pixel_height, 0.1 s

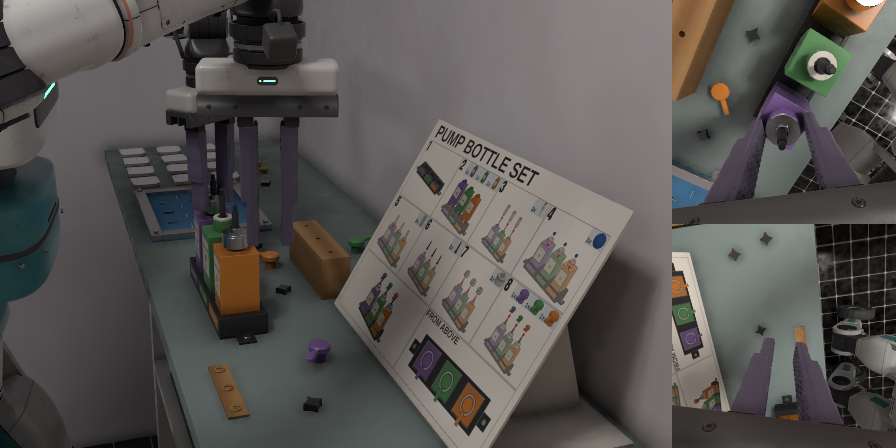R -60 280 774, 0 100 0, -100 0 -5, 21. L -175 373 1170, 0 100 0, -55 0 -83, 43. Base. Camera 509, 1 33 94, 100 -2 0

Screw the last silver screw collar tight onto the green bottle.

R269230229 L212192143500500500506 B500500500
